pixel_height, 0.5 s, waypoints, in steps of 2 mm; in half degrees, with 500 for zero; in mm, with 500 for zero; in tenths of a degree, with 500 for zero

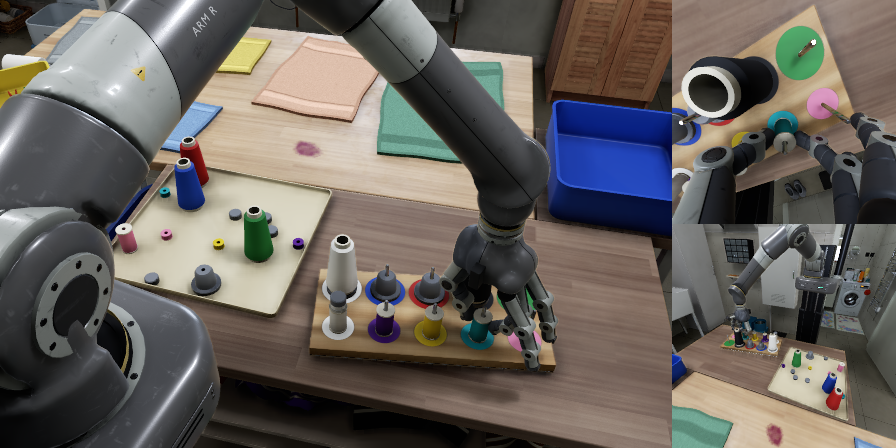R 226 728 576, 3 100 -3, 80 -4 -60, 22, tips 0 -24 176, 30 95 176, 0 22 178, -30 95 176. Base. Camera 1620, 0 68 73, 100 0 0

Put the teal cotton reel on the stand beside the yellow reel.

R482315447501500500507t500497500i500500500m500503500r500500500 B500500500
